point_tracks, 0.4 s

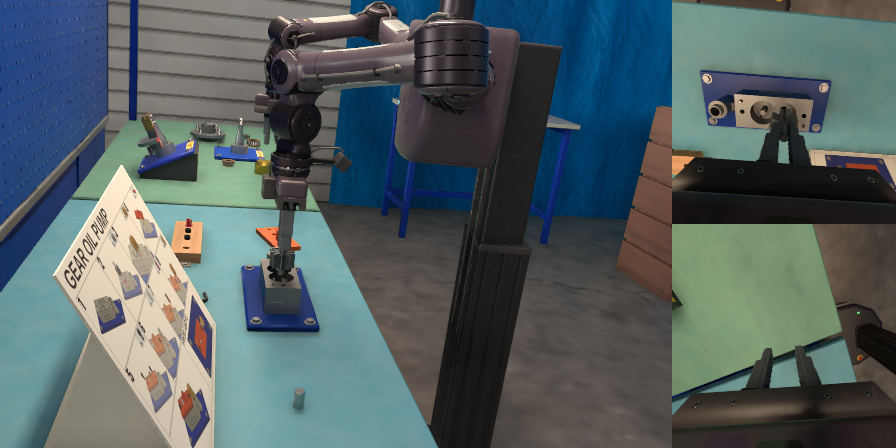R -167 -225 1763, -11 95 31, 98 15 -10, 29. L -88 30 1118, -11 95 30, 16 32 -94, 11. Base. Camera 1343, 11 -95 -30
0: (276.7, 95.1, 1.726)
1: (264.3, 138.6, 1.765)
2: (282.0, 141.0, 1.760)
10: (289.6, 172.3, 1.082)
11: (284.2, 243.4, 1.104)
12: (282.7, 237.3, 1.133)
base: (0.000, 0.000, 0.000)

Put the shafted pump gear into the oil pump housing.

0: (276.4, 95.3, 1.727)
1: (264.0, 138.8, 1.766)
2: (281.7, 141.2, 1.761)
10: (289.2, 176.9, 1.085)
11: (283.6, 246.6, 1.111)
12: (282.6, 242.6, 1.130)
base: (0.000, 0.000, 0.001)
